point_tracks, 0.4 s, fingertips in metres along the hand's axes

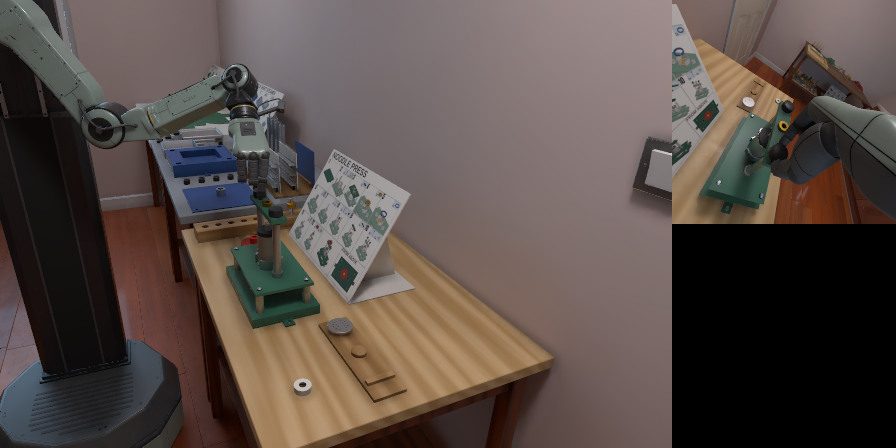R -185 -83 1128, -3 92 40, 27 39 -88, 16, tips 18 31 149, 21 78 150, 8 54 83, -14 50 75. Base. Camera 1397, 3 -91 -40
0: (255.4, 138.4, 1.080)
1: (256.6, 185.7, 1.144)
2: (258.4, 190.6, 1.112)
3 thumb: (0.018, 0.031, 0.149)
4 index: (0.021, 0.078, 0.150)
5 middle: (0.008, 0.054, 0.083)
6 ring: (-0.014, 0.050, 0.075)
base: (0.000, 0.000, 0.000)

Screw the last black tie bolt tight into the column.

0: (255.7, 138.2, 1.080)
1: (256.9, 185.5, 1.144)
2: (258.7, 190.4, 1.112)
3 thumb: (0.005, 0.033, 0.149)
4 index: (0.035, 0.077, 0.150)
6 ring: (-0.014, 0.050, 0.074)
